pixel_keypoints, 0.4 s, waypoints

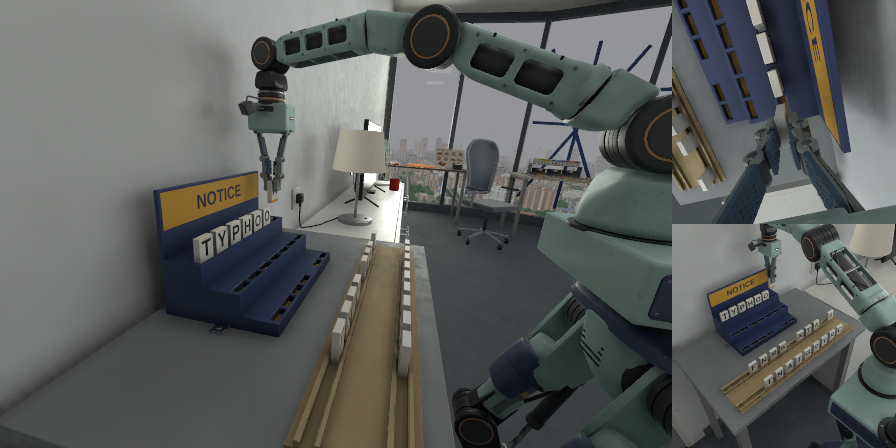R -158 -103 744, -5 96 27, -97 -11 21, 11. Base. Camera 312, 6 -96 -28

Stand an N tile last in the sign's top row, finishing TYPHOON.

R436388518440461519432460516 B500500500
